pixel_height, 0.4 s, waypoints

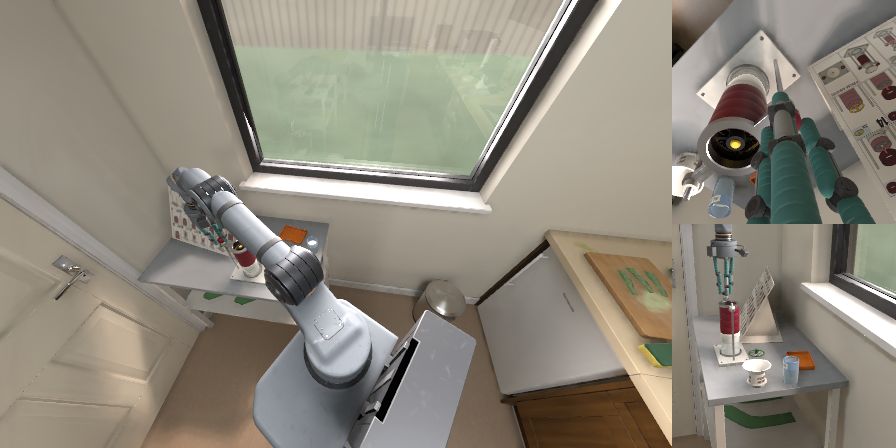R -483 738 576, 0 100 0, -99 0 11, 27. Base. Camera 989, 0 75 67, 100 0 0

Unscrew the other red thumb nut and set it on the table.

R219238251499507501491 B500500500
